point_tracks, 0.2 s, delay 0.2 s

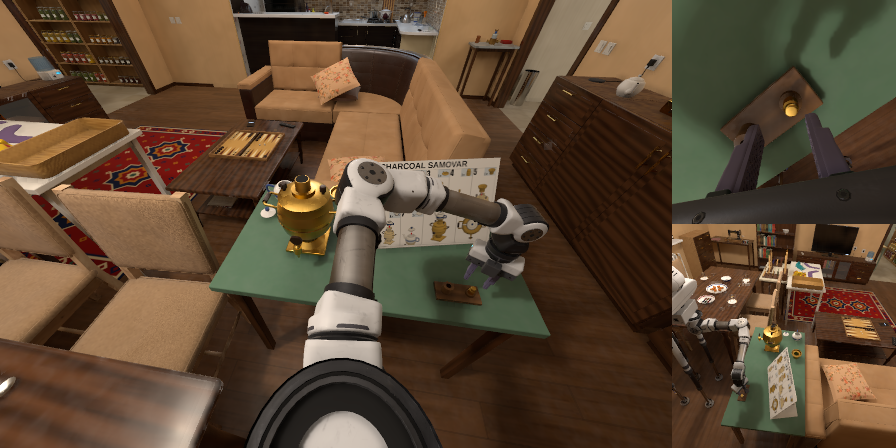R 397 156 652, -1 71 71, 81 42 -41, 40. Base. Camera 659, 0 -70 -71
0: (498.0, 252.2, 0.567)
1: (465.2, 273.1, 0.664)
2: (487.7, 284.1, 0.640)
base: (0.000, 0.000, 0.000)

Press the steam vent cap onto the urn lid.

0: (498.6, 256.2, 0.573)
1: (465.9, 276.5, 0.670)
2: (488.4, 287.0, 0.647)
